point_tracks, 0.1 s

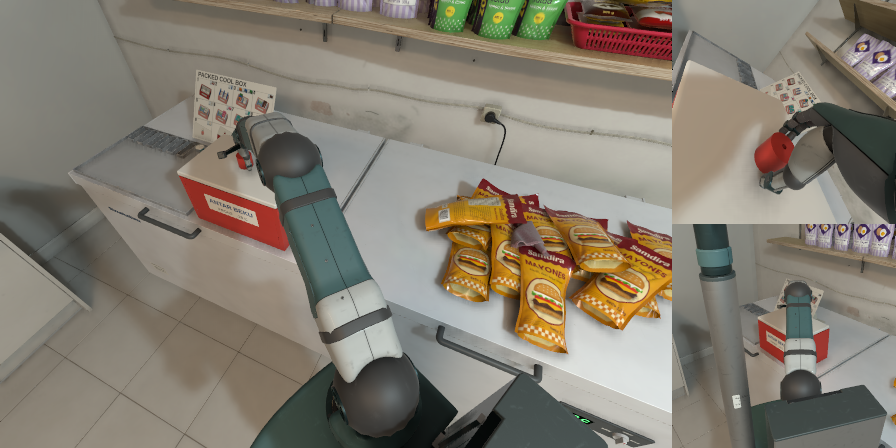R -288 -211 1014, -9 51 86, -40 -81 43, 65, tips 15 6 124, 24 87 126, 6 87 125. Base. Head -41 48. Camera 865, 0 -67 -74
0: (238.0, 127.8, 0.912)
1: (248.1, 166.3, 0.996)
2: (240.7, 147.1, 1.033)
3: (0.015, 0.006, 0.124)
4: (0.024, 0.087, 0.126)
5: (0.006, 0.087, 0.125)
base: (0.000, 0.000, 0.000)
head: (-0.707, 0.839)

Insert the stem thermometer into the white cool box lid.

0: (236.7, 122.8, 0.899)
1: (247.0, 162.2, 0.983)
2: (239.5, 143.0, 1.020)
5: (0.006, 0.087, 0.126)
head: (-0.709, 0.839)
